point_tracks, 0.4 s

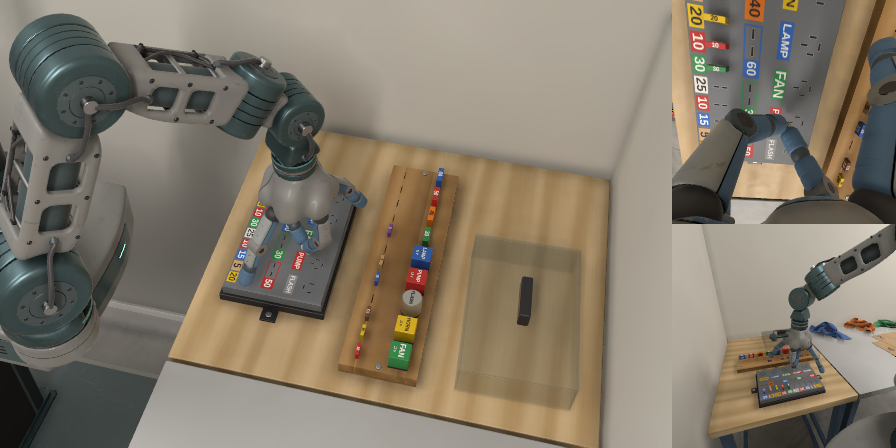R -45 23 1256, 5 63 78, 64 58 -51, 0, tips 0 -10 158, 107 0 151, 0 9 158, -107 0 151. Base. Camera 1833, 1 -66 -75
0: (297.0, 184.2, 1.162)
1: (299.8, 234.4, 1.261)
2: (308.3, 242.4, 1.250)
3: (0.000, -0.010, 0.158)
4: (0.107, 0.000, 0.151)
5: (0.000, 0.009, 0.158)
6: (-0.107, 0.000, 0.151)
base: (0.000, 0.000, 0.000)

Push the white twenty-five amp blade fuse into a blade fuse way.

0: (257.3, 165.9, 1.189)
1: (257.6, 217.5, 1.286)
2: (270.1, 220.5, 1.282)
3: (0.000, -0.005, 0.155)
5: (0.000, 0.002, 0.154)
